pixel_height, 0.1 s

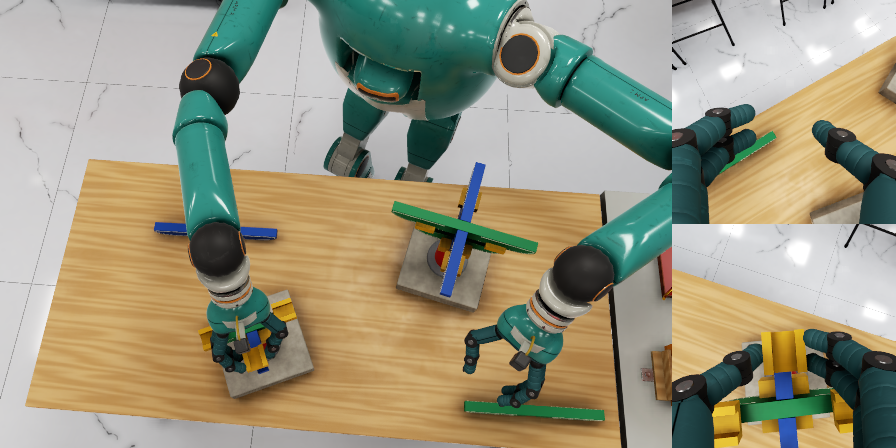R -136 955 155, 11 89 -44, -96 -2 -28, 30, tips 0 -24 145, 12 23 146, -12 24 147. L 222 928 114, -36 81 -46, -78 0 62, 46, tips 0 32 145, 12 -32 147, -12 -31 147. Base. Camera 1168, -1 93 37, 100 1 0

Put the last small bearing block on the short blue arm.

R256356207501499498485t500506499i500495499m500495499 L488378240500500500499t500500500i500500500m500500500 B500500500
